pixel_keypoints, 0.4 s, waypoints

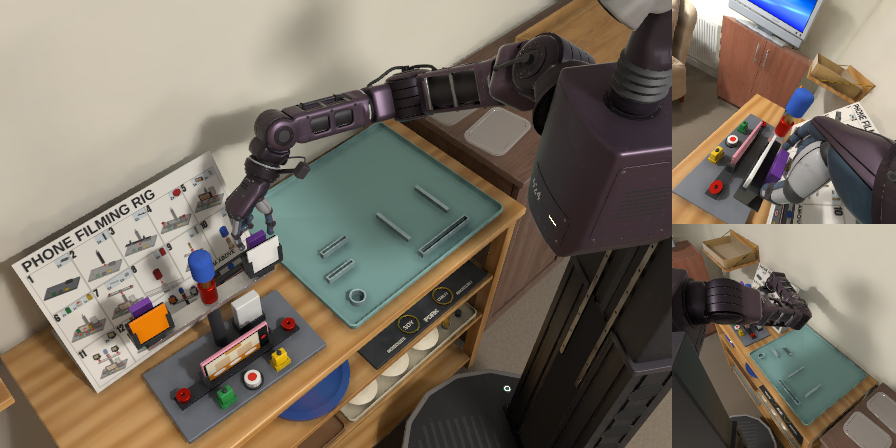R -147 24 1225, 15 78 61, -79 46 -40, 32, tips 13 8 105, 13 70 105, 6 37 60, -8 34 52, -18 34 47. Base. Camera 1184, -1 -65 -76

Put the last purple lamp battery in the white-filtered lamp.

R411426455437500457415519458t500500500i500500500m500499502r500500503l501499503
